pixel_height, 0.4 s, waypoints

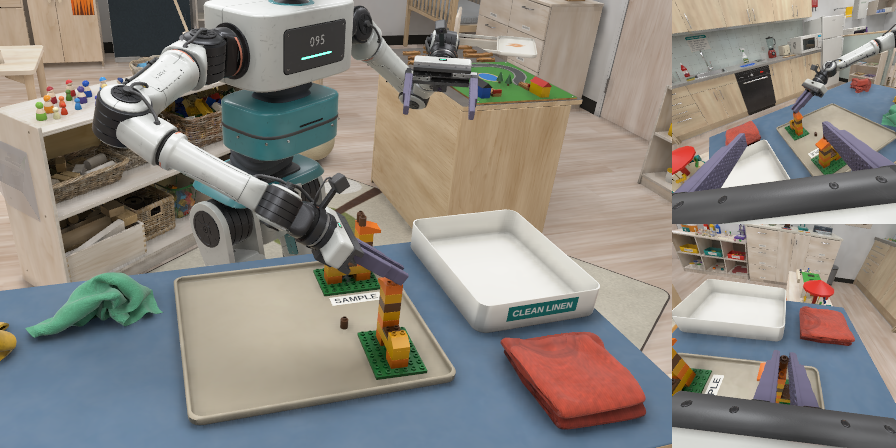R 135 615 951, 80 57 19, 24 0 -97, 15. L 240 434 1323, -14 34 -93, -99 1 15, 128. Base. Camera 783, 2 48 88, 100 -4 0

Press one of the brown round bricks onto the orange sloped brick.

R395275162500500501485 L438109349
